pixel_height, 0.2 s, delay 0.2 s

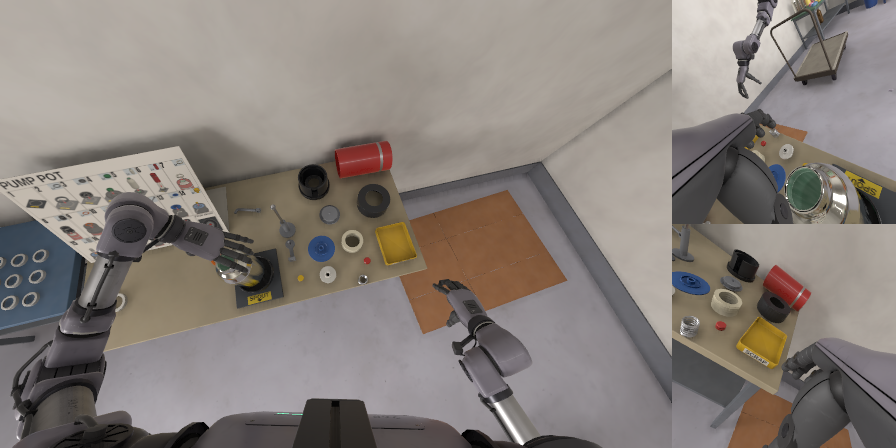R 341 752 8, 0 100 0, -13 0 99, 96, tips 15 -12 123, 26 105 124, 5 106 125, -16 106 122, -40 102 103. L -319 611 127, -3 100 -3, -96 -2 28, 96, tips 15 37 107, 29 -132 104, 5 -133 106, -18 -127 106, -45 -124 83. Base. Camera 924, 0 94 35, 100 0 0

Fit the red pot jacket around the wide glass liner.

L219257313t500501499i500500500m500499499r499494496l499499499 B518495472
